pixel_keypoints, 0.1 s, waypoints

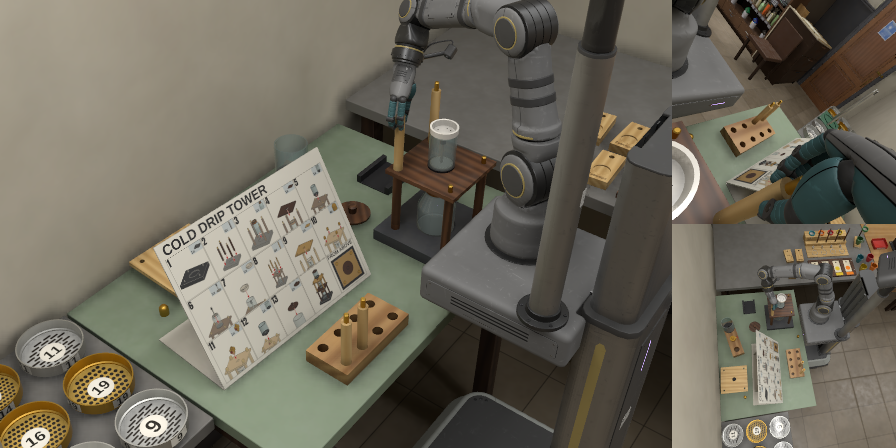R 132 -208 1721, 0 79 62, -41 56 -72, 17, tips 13 25 105, 18 54 105, 3 54 105. Base. Camera 1237, -1 -77 -63

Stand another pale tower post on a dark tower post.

R567246488569319492560335486t500491499i500510500m500509500 B501499500
